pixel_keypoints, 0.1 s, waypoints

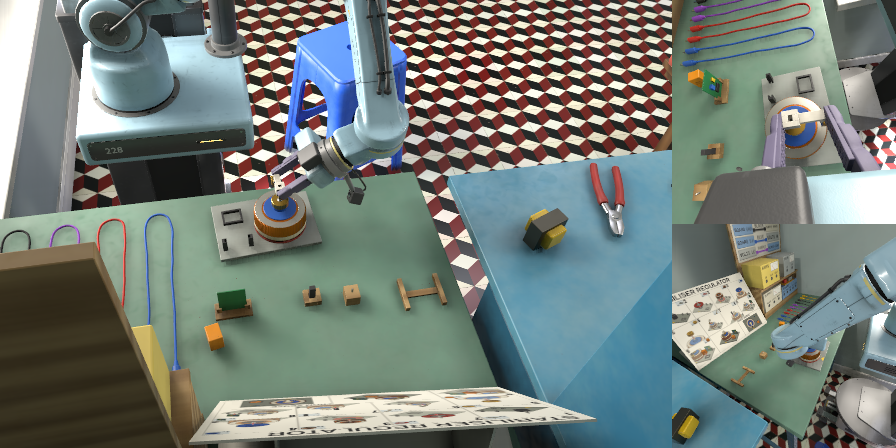R -86 -57 1029, -81 50 30, -26 -77 59, 40. Base. Camera 875, 5 -63 -78

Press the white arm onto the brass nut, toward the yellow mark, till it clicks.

R505398507449461519447447496 B500500500
